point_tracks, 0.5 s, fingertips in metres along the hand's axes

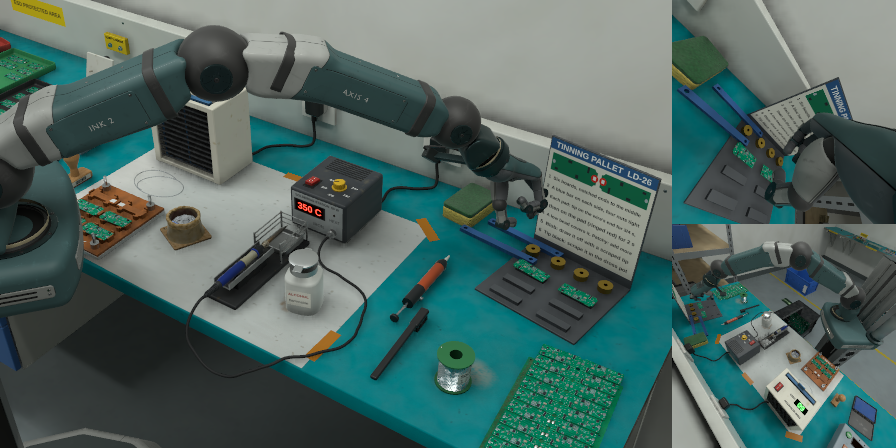R 302 1 1338, 21 92 33, 83 -34 44, 14, tips 17 26 107, 17 67 108, 6 43 74. Base. Camera 917, 0 -80 -60
0: (512.3, 152.9, 1.299)
1: (514.5, 227.3, 1.331)
2: (530.0, 220.0, 1.346)
3 thumb: (0.017, 0.026, 0.107)
4 index: (0.017, 0.067, 0.108)
5 middle: (0.006, 0.043, 0.074)
base: (0.000, 0.000, 0.000)

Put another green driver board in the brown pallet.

0: (511.6, 152.3, 1.298)
1: (513.9, 226.7, 1.330)
2: (529.5, 219.3, 1.345)
3 thumb: (0.017, 0.027, 0.107)
4 index: (0.018, 0.067, 0.108)
5 middle: (0.006, 0.043, 0.075)
base: (0.030, 0.000, -0.014)
